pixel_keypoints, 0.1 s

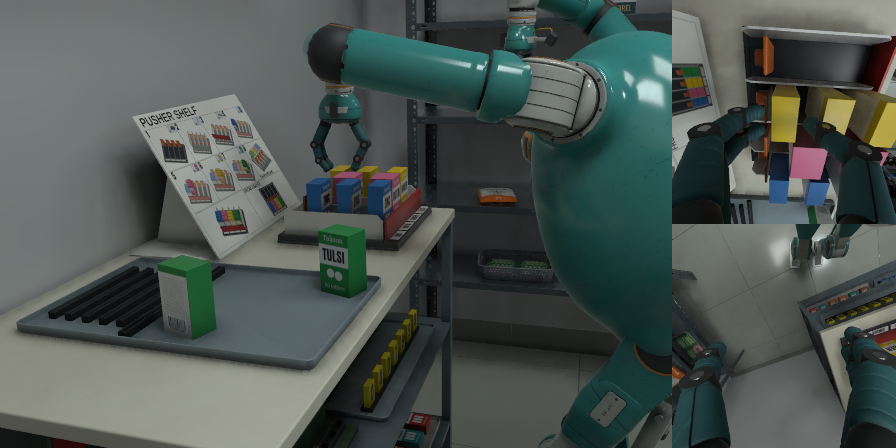R 405 -287 1546, 4 96 27, -64 24 -73, 126, tips 0 -75 146, 12 74 147, -12 74 147. L 11 -126 1468, 3 96 28, 94 7 -33, 43, tips 0 31 145, 12 -29 147, -12 -29 146. Base. Camera 400, -4 -96 -27

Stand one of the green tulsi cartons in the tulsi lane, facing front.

R683221500 L502311495522399493484397497t500510500i500488500m500488500 B500500500
